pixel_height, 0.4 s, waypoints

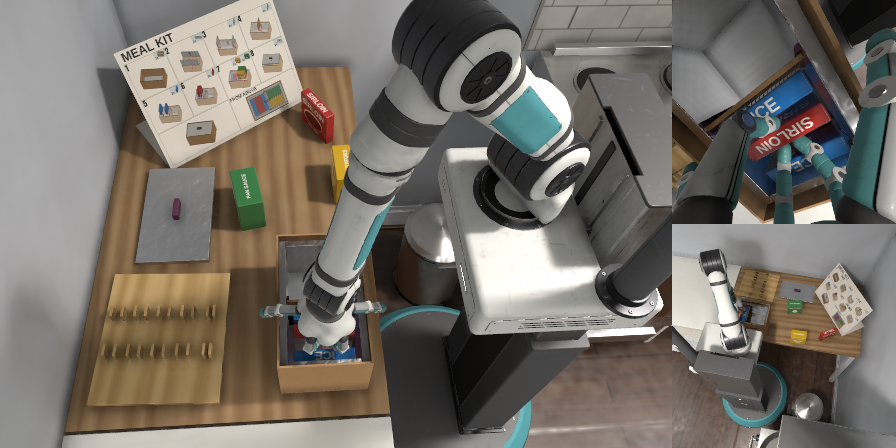R 9 993 424, -3 99 14, 7 14 -99, 24, tips 0 -21 147, 112 -36 129, 11 16 146, -11 16 147, -110 -36 130. Base. Camera 1112, 3 83 56, 100 -3 0

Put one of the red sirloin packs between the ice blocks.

R322331115500500500485t500513493i499499500m500490496r502490496l499500499 B500500500
